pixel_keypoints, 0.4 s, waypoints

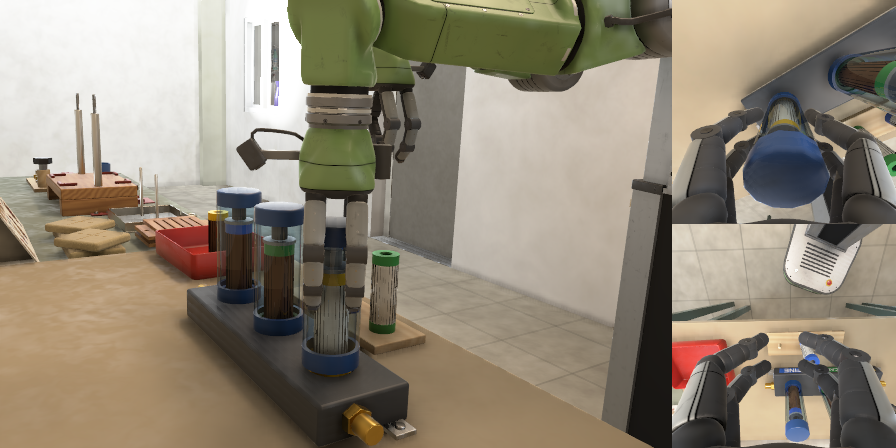R 66 -107 884, -3 98 21, 53 19 -83, 33, tips 18 -24 146, 18 24 146, -18 24 146, -18 -24 147. L -3 57 570, -3 98 21, -1 -21 98, 44, tips 19 30 147, 18 -31 147, -18 -31 147, -18 31 147. Base. Camera 300, 3 -98 -21

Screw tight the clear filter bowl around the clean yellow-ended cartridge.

R547267500532388502555393498t500500500i500500500m500500500r500500500 L500400501496577481496597522t500456475i500558462m500559462r500442462 B500500500
